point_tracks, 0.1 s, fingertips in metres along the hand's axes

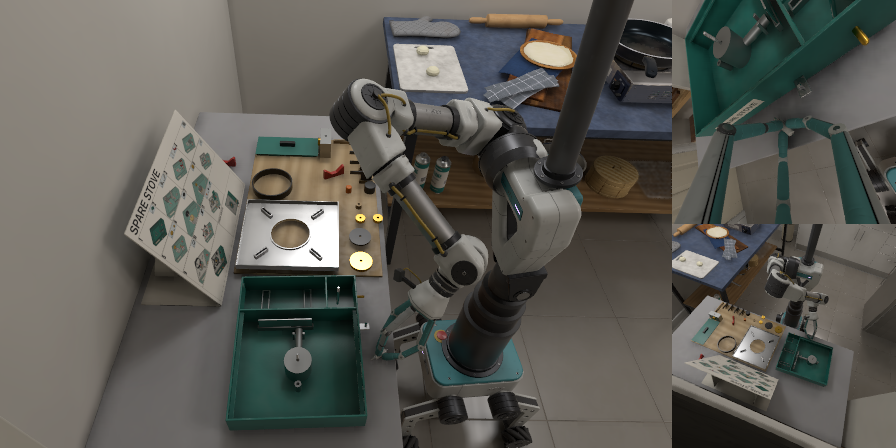R 103 285 1021, -55 75 36, 64 11 76, 7, tips 0 -8 198, 10 4 199, -10 4 199. Base. Camera 963, 4 -66 -75
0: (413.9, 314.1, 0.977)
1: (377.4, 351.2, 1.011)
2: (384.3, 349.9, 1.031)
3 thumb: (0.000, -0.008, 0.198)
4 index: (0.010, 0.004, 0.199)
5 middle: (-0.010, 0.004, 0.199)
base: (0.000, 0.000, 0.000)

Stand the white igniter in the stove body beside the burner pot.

0: (414.4, 311.7, 0.969)
1: (378.5, 349.0, 1.005)
2: (383.7, 348.1, 1.021)
3 thumb: (0.000, -0.004, 0.197)
4 index: (0.000, 0.000, 0.196)
5 middle: (-0.001, 0.001, 0.196)
